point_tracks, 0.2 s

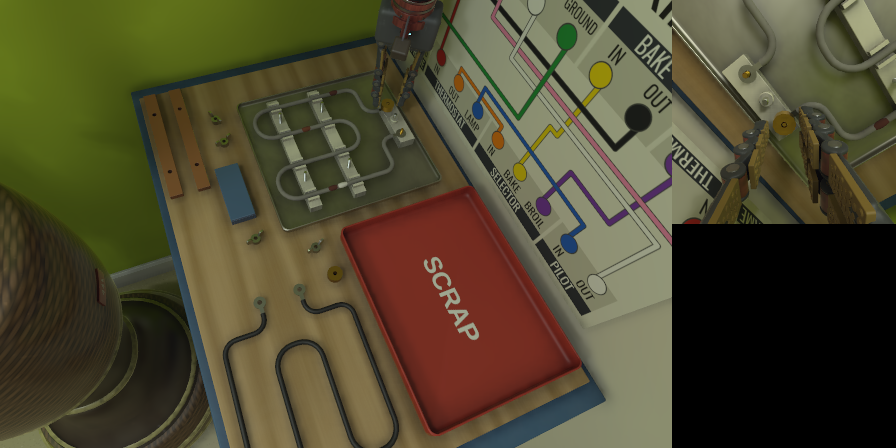R 101 -242 768, -6 44 90, -98 -22 4, 30. Camera 651, 7 -44 -89
0: (403.2, 37.2, 0.661)
1: (403.1, 94.6, 0.767)
2: (376.4, 89.0, 0.769)

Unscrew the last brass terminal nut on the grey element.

0: (403.2, 35.5, 0.658)
1: (400.5, 98.1, 0.759)
2: (379.0, 83.5, 0.771)
